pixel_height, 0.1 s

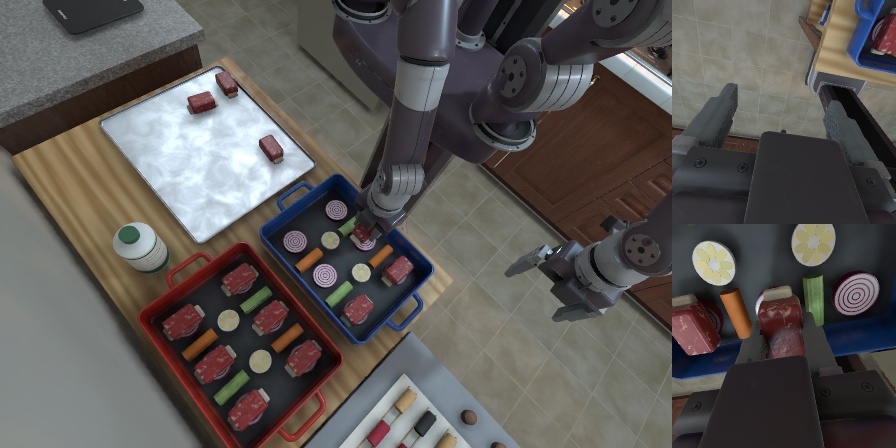R 179 698 320, -1 100 2, -69 -2 73, 38. L 439 543 148, 0 100 0, -69 0 72, 94. Base. Camera 774, 14 90 42, 99 -15 0

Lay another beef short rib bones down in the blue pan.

R367234050499500499497 L536290231 B500500500
